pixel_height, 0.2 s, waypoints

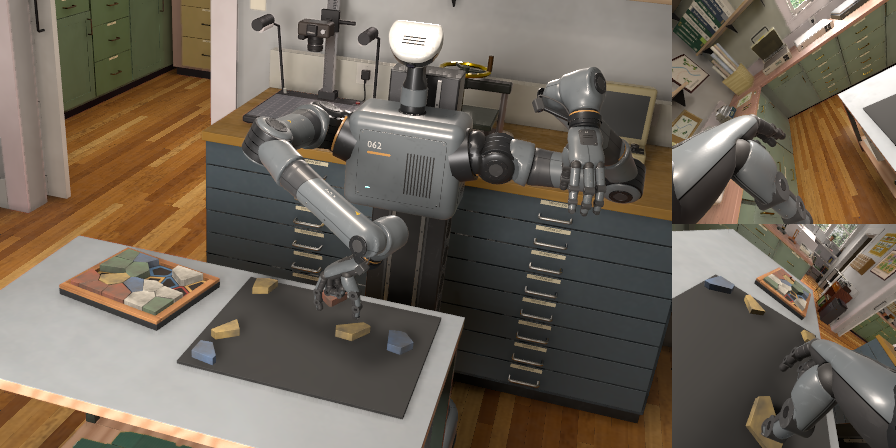R 63 918 1534, 6 100 -3, -84 6 54, 47, tips 17 3 124, 27 89 125, 6 43 74, -13 40 67. L 508 606 1493, 0 100 0, 1 0 100, 96, tips 17 13 122, 29 -106 123, 6 -107 125, -18 -107 121. Base. Camera 990, 3 42 91, 100 -6 0

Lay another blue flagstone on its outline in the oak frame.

R384314073502455506499t500500500i501500500m500500500r500500499 L570195384 B500500499
